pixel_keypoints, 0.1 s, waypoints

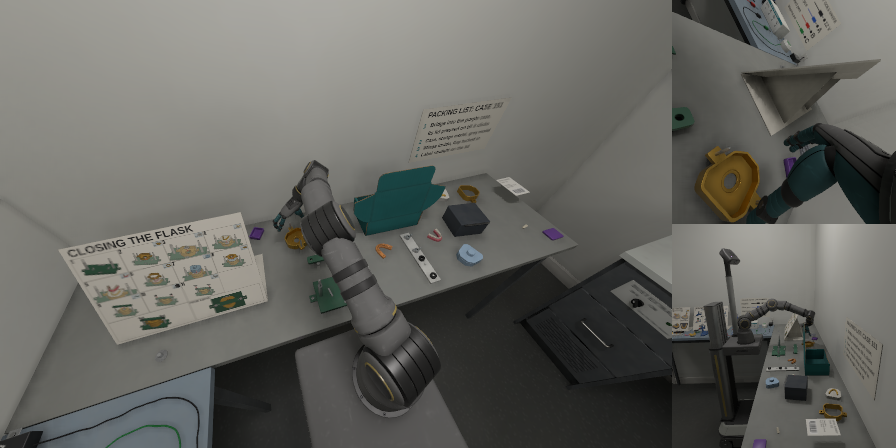R -161 -4 808, -9 55 83, -85 39 -35, 81, tips 13 -10 103, 18 89 104, 3 90 105. Base. Camera 706, 0 -67 -74

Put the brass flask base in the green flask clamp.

R454475526468497523444512524t500500500i500500500 B501500500
